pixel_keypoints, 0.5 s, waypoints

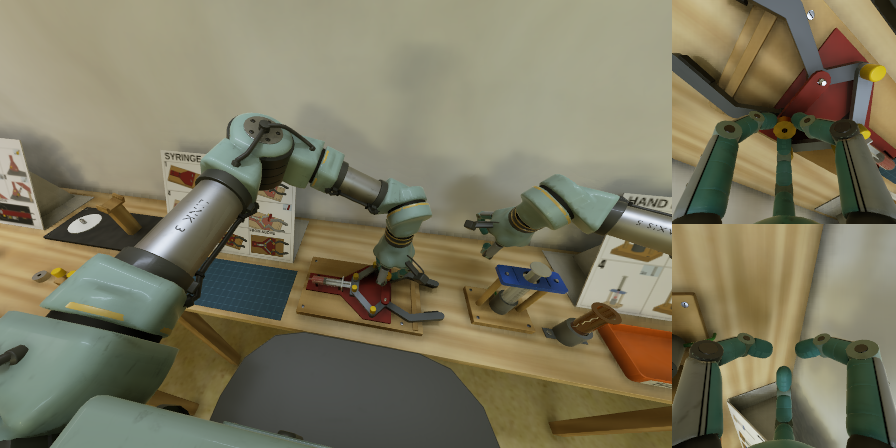R 412 42 607, 16 33 93, 55 -81 20, 29, tips 0 -22 133, 19 11 132, -19 11 133. L 136 136 601, 0 70 71, -56 59 -59, 20, tips 0 18 146, 15 -9 146, -16 -9 146. Base. Camera 579, 0 -71 -71

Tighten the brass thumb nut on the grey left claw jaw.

R677500500647535498656509501t500499499i500500500m501500500 L558532499542582502556568497t500505500i503498500m496498500 B500500500
